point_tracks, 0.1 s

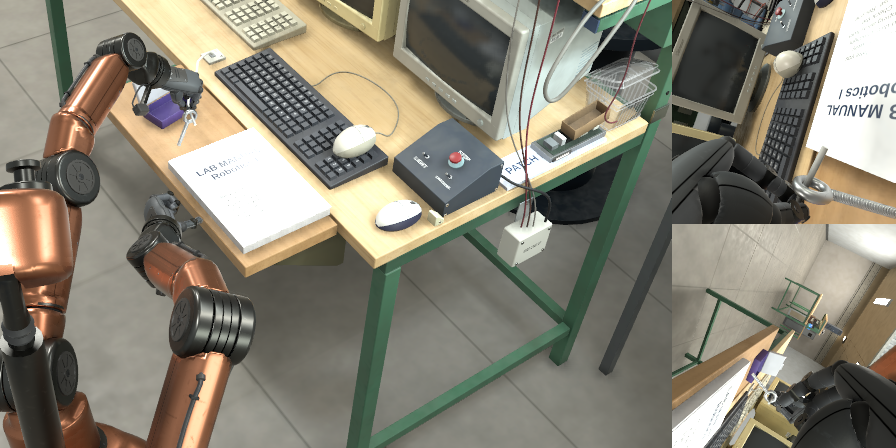R -273 -23 1820, 53 -18 83, -76 -53 38, 35, tips 13 6 105, 13 72 105, 5 37 62, -8 34 55. L -292 -232 2037, -3 48 88, -96 22 -15, 0, tips 12 -34 105, 14 -43 105, 5 -38 53, -8 -36 47. Camera 1399, 8 -70 -71
0: (135.6, 222.3, 1.721)
1: (193.3, 218.3, 1.810)
2: (171.4, 202.2, 1.830)
3: (0.013, 0.006, 0.105)
4: (0.013, 0.072, 0.105)
5: (0.005, 0.037, 0.062)
6: (-0.008, 0.034, 0.055)
10: (182.7, 70.1, 1.931)
11: (183.8, 107.7, 2.035)
12: (193.6, 105.7, 2.038)
13: (0.012, -0.034, 0.105)
14: (0.014, -0.043, 0.105)
15: (0.005, -0.038, 0.053)
16: (-0.008, -0.036, 0.047)

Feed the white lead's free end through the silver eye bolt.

0: (135.6, 222.4, 1.720)
1: (193.3, 218.4, 1.809)
2: (171.4, 202.2, 1.830)
5: (0.005, 0.037, 0.063)
10: (182.7, 69.8, 1.930)
11: (183.7, 107.5, 2.034)
12: (193.6, 105.5, 2.037)
13: (0.014, -0.050, 0.099)
14: (0.017, -0.026, 0.098)
15: (0.005, -0.037, 0.053)
16: (-0.008, -0.035, 0.048)
